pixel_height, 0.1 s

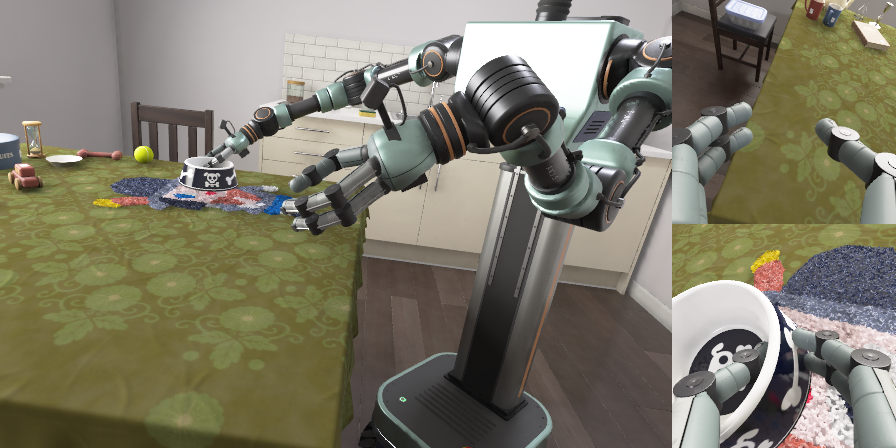R -362 321 1293, -68 58 -45, -44 17 88, 17, tips 0 -16 145, 12 14 146, -12 24 146. L -24 137 455, -85 52 3, -8 -20 98, 52, tips 0 35 145, 12 -34 146, -12 -34 146. Camera 417, 4 34 94, 99 -10 0

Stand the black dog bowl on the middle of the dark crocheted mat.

R211165085499512500485t500521489i500484493m500483494 L301196279500500500501t500500500i500500500m500500500
